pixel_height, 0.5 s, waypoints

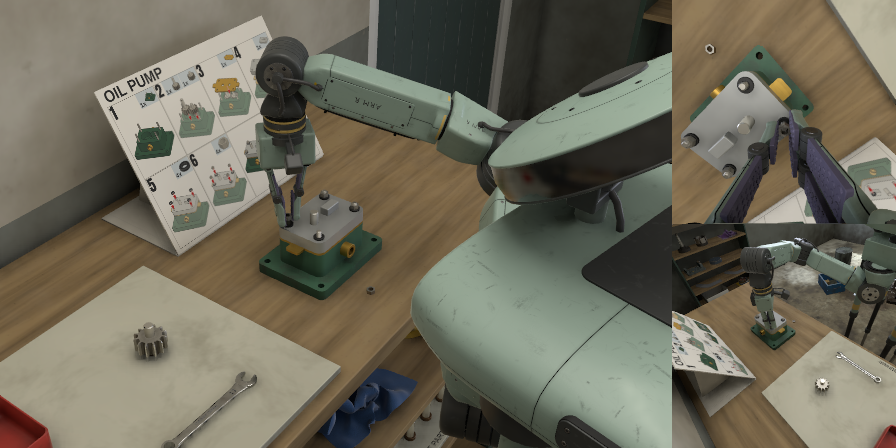R -71 733 1087, 0 100 0, -98 0 -21, 11. Base. Camera 848, 1 57 82, 100 -1 0

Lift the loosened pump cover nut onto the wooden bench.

R282196133500515500489 B500500500
